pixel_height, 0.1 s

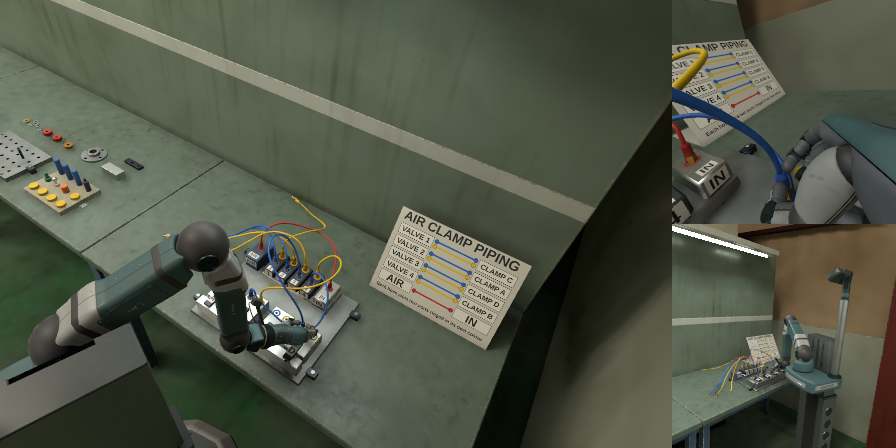R 4 1082 683, 32 61 72, 93 -5 -36, 6, tips 17 31 106, 18 61 108, 7 44 74. Base. Camera 1156, 6 70 72, 100 -9 0

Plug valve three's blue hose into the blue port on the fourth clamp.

R303323074500500500496t500502500i500495500m500500499 B500500500
